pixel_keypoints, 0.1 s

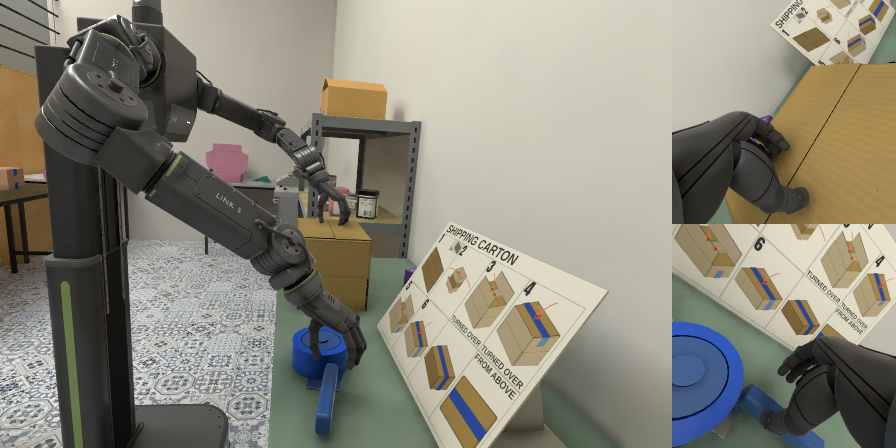R -3 216 599, -6 98 20, 99 8 -7, 42, tips 13 12 104, 18 67 105, 3 67 105, -11 67 102, -23 68 92. L -14 -9 1064, -8 99 11, -94 -11 31, 47, tips 13 -11 104, 17 -69 106, 4 -72 104, -11 -71 102, -23 -73 92. Base. Camera 1165, 6 -98 -20

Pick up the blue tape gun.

R499624516479721514511727515t500500500i500500501m500500501r500500500l500500500 L498437504482495505506500503t500502501m499502501r500500500l500500500 B500500500
